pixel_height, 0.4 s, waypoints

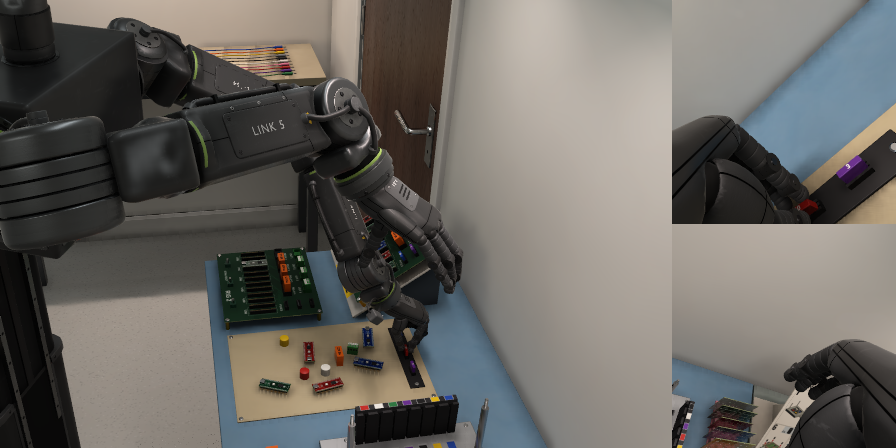R 96 518 726, 0 100 0, 97 0 -24, 81, tips 13 -10 103, 18 89 104, 3 90 105, -11 90 102, -24 88 86. L 169 992 1140, 0 100 0, -98 0 -19, 4, tips 12 -26 105, 20 -41 105, 5 -44 105, -8 -34 51, -19 -34 46. Base. Camera 1020, 2 54 84, 100 -3 0

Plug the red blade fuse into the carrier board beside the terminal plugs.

R406266502500500500500 L408344028500500500514t501503500i500487500m500492500r500501502l500500501 B500500500
